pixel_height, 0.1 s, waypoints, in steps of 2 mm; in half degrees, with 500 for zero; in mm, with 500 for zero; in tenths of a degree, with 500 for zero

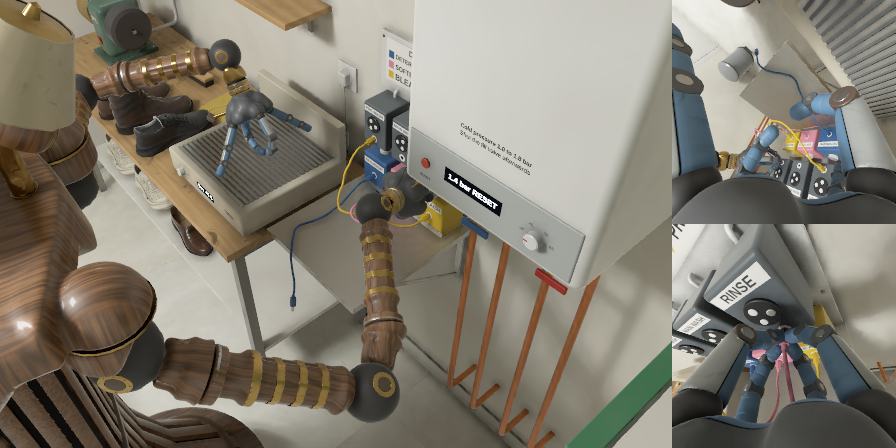R 187 1065 1231, 51 38 77, -11 92 -38, 8, tips 0 -11 176, 14 1 177, 0 16 178, -16 1 177. L -233 1052 1349, 32 86 -39, -54 50 68, 29, tips 0 24 163, 144 0 160, 0 -24 163, -146 0 158. Base. Camera 2115, -3 70 71, 100 4 0

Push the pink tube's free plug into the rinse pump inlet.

R429179524501500499492t500533473i453499456m500450454r547499457 L267154531500500500501t500500500i503500498m500500500r501500500 B501500501
